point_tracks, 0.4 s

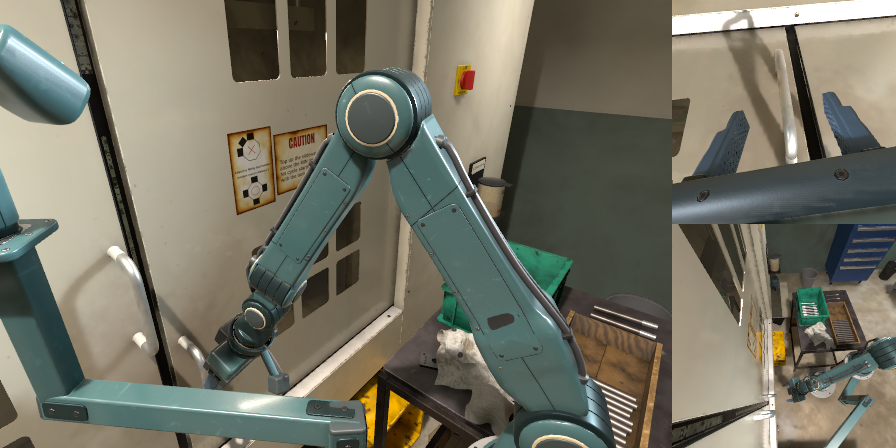R -189 262 663, -43 67 61, -52 37 -77, 70. Camera 1418, 0 -91 -42
0: (246.1, 339.5, 0.591)
1: (244.7, 356.6, 0.698)
2: (206.4, 391.2, 0.629)

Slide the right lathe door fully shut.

done
